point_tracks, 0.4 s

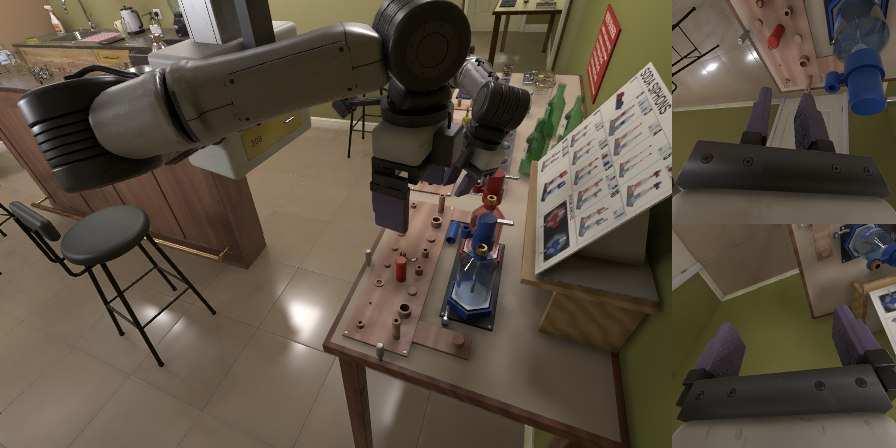R 91 -36 440, 10 76 65, 55 -58 60, 94. L 250 -82 750, -21 72 66, 53 65 -54, 27. Base. Camera 751, -10 -76 -65
0: (414.3, 96.1, 0.363)
1: (388.6, 220.7, 0.406)
2: (429.3, 170.1, 0.474)
10: (484.0, 132.1, 0.671)
11: (464.3, 190.4, 0.738)
12: (448.0, 176.7, 0.763)
base: (0.000, 0.000, 0.000)

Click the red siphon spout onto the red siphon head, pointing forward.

0: (414.1, 96.3, 0.363)
1: (388.4, 220.8, 0.406)
2: (429.1, 170.3, 0.474)
10: (452.3, 160.4, 0.744)
11: (440.8, 209.4, 0.818)
12: (426.0, 196.7, 0.842)
